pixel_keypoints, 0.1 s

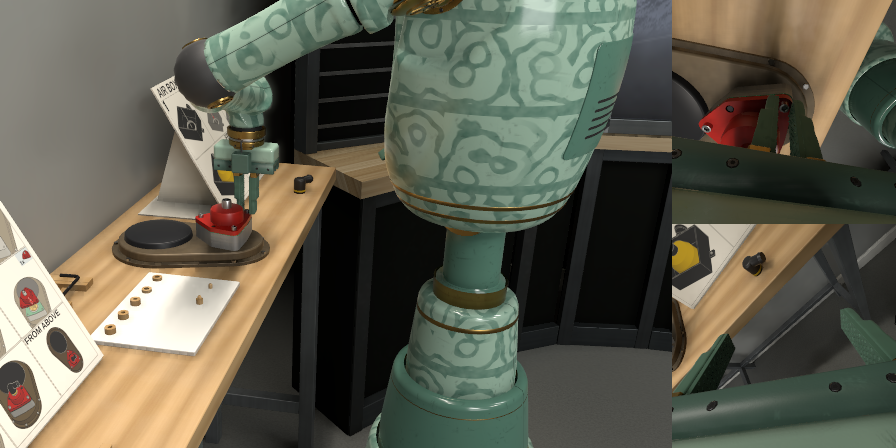R 132 -145 1661, -80 49 36, 46 9 89, 110. L -167 -33 1398, -4 93 36, 99 9 -13, 13. Base. Camera 1422, 4 -93 -37

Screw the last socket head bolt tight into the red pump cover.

R604358500 L410380499419472504402473495 B500500500
